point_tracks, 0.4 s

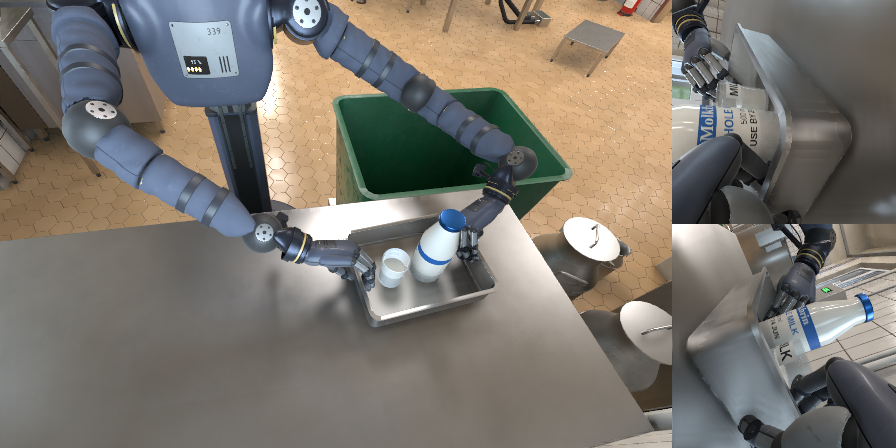R 43 121 679, 44 80 40, 89 -44 -9, 8, tips 46 39 121, 22 62 124, 4 62 123, -14 64 121, -28 75 109. L 299 69 751, 10 94 32, 97 -17 19, 0, tips 15 -39 124, 19 -52 125, 5 -52 125, -13 -51 122, -29 -51 109. Camera 651, 6 -59 -80
0: (330.2, 235.8, 0.630)
1: (349.7, 284.4, 0.680)
2: (361.9, 278.6, 0.677)
3: (0.046, 0.039, 0.121)
4: (0.022, 0.062, 0.124)
5: (0.004, 0.062, 0.123)
6: (-0.014, 0.064, 0.121)
7: (-0.028, 0.075, 0.109)
10: (467.1, 202.7, 0.712)
11: (469.3, 252.1, 0.753)
12: (461.6, 253.8, 0.749)
13: (0.015, -0.039, 0.124)
14: (0.019, -0.052, 0.125)
15: (0.005, -0.052, 0.125)
16: (-0.013, -0.051, 0.122)
17: (-0.029, -0.051, 0.109)

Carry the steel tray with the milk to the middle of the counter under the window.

0: (331.1, 234.5, 0.629)
1: (352.7, 282.2, 0.679)
2: (361.4, 278.1, 0.677)
3: (0.040, 0.070, 0.105)
4: (0.021, 0.046, 0.117)
5: (0.005, 0.049, 0.115)
6: (-0.012, 0.052, 0.116)
7: (-0.027, 0.076, 0.109)
10: (466.8, 202.4, 0.711)
11: (469.0, 252.0, 0.752)
12: (461.2, 253.6, 0.748)
13: (0.019, -0.071, 0.107)
14: (0.020, -0.036, 0.117)
15: (0.005, -0.045, 0.121)
16: (-0.012, -0.046, 0.119)
17: (-0.027, -0.049, 0.108)
